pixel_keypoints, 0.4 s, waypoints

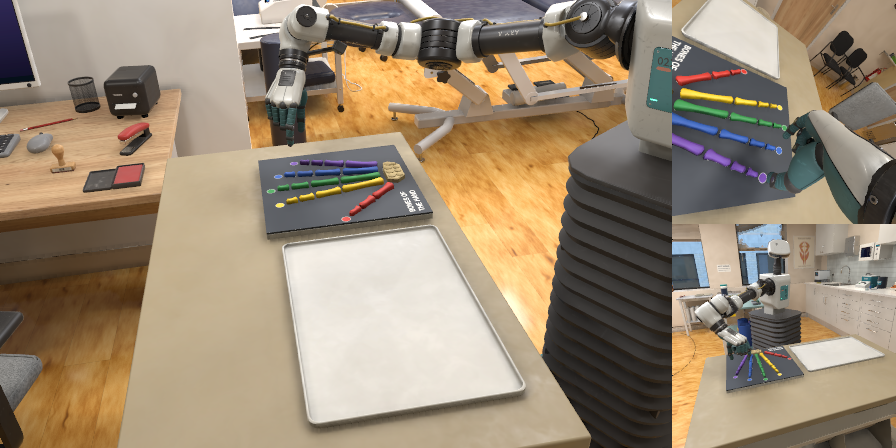R -89 -201 1396, 5 85 52, -26 52 -82, 39, tips 15 9 125, 15 84 126, 7 44 74, -10 40 66, -22 39 59. Base. Camera 1458, -6 -85 -52

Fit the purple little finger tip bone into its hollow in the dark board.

R437301439449373445439393439t500500500i500500500m500500500r500500500l500500500 B500500500
